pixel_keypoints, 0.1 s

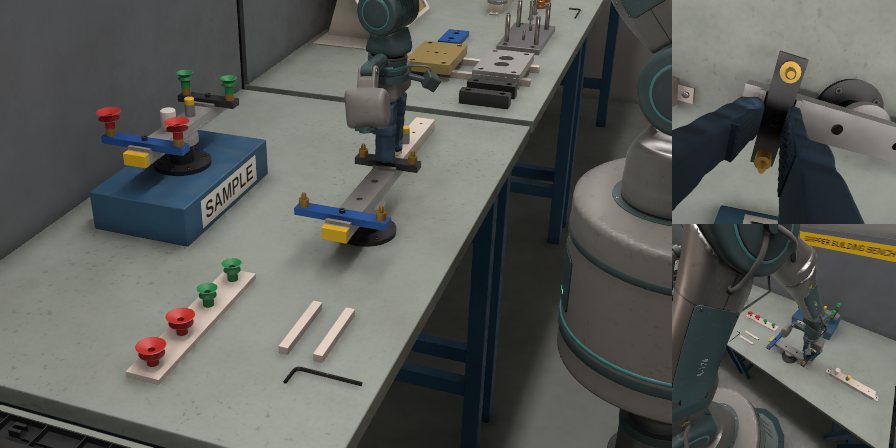R 85 -118 1591, 1 88 47, -37 44 -82, 20. Base. Camera 744, -1 -88 -47

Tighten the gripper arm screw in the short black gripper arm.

R558293500 B500500500
